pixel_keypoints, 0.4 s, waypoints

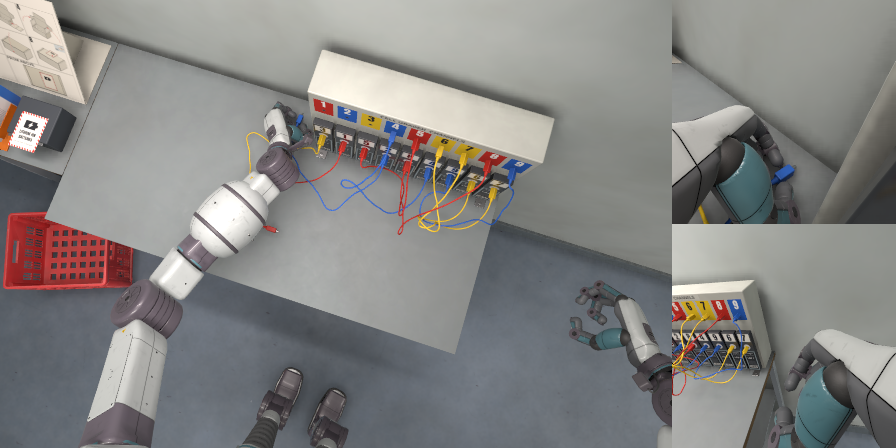R 505 183 1002, -56 -5 82, 38 -90 21, 13, tips 24 35 133, 26 82 135, 9 55 93. L -104 -292 1349, 46 -27 85, 66 74 -12, 12, tips 25 -35 133, 26 -82 135, 9 -54 93. Base. Camera 1286, -1 -15 -99

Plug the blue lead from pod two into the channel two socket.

R796645500733640500738614501t500500500i500501500m499500500 L439353503465351503460342502t499496500i501505500m500500500 B500500500
